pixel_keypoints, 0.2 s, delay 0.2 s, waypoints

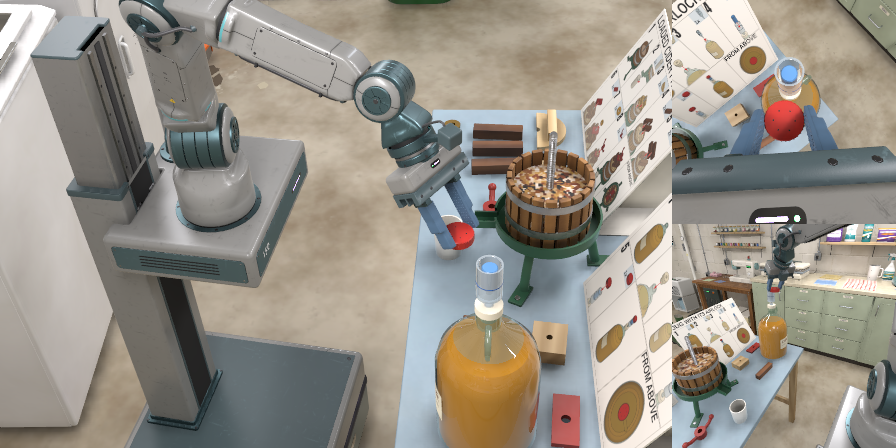R 172 8 1311, 48 84 27, -67 54 -50, 44. Camera 1296, -9 -74 -66

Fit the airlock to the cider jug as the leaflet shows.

R587403486637497484612529488
